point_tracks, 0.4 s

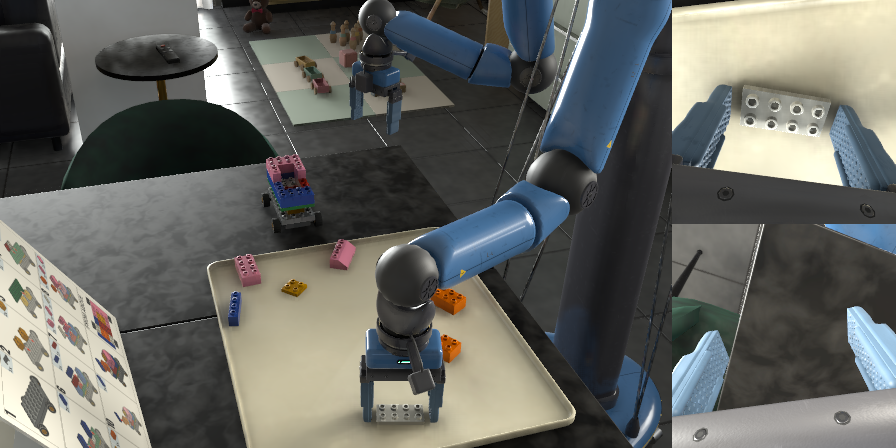R 82 -223 1668, 0 84 54, 70 38 -60, 94. L 87 250 1051, 1 84 54, -100 0 2, 78. Base. Camera 1542, -1 -85 -53
0: (375.1, 65.8, 1.603)
1: (354.4, 111.1, 1.702)
2: (393.2, 127.3, 1.633)
10: (402.6, 340.0, 0.987)
11: (363.1, 407.6, 1.052)
12: (435.9, 408.1, 1.050)
base: (0.000, 0.000, 0.000)

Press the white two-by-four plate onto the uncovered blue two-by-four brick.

0: (375.0, 65.8, 1.603)
1: (354.3, 111.1, 1.702)
2: (393.2, 127.3, 1.634)
10: (402.4, 341.2, 0.988)
11: (372.2, 408.7, 1.053)
12: (426.3, 409.0, 1.051)
